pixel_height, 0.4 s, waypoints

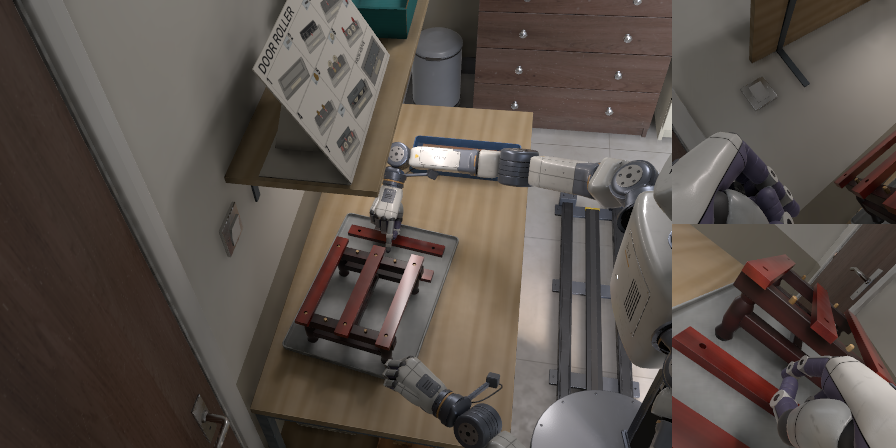R 0 1452 1217, -9 97 -24, -34 -26 -90, 0, tips 33 79 95, 29 110 121, 5 40 65, -10 37 60, -22 37 55. L -10 1282 704, -55 67 50, 50 74 -45, 0, tips 21 -44 81, 18 -48 124, 6 -44 74, -10 -40 66, -22 -38 59. Base. Camera 1504, -8 75 66, 99 10 0

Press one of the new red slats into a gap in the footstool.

R383249017t500500499i500500500m500500499r500500499l500500500 L393370222t500499500i500500500m500500500r500500500l500500501 B500500500
